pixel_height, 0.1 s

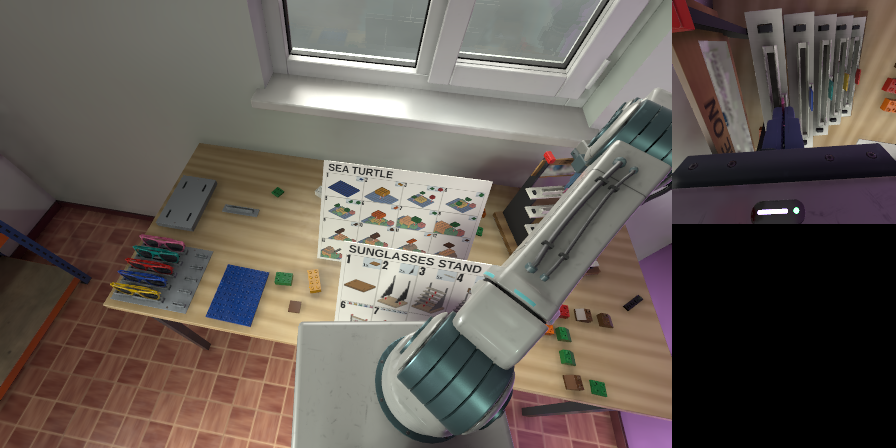R 626 670 545, 0 100 0, 9 0 -100, 1. Base. Head 0 57. Camera 870, 0 84 54, 100 0 0

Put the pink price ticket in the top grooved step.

R571187200500500500513 B500500500 E499500
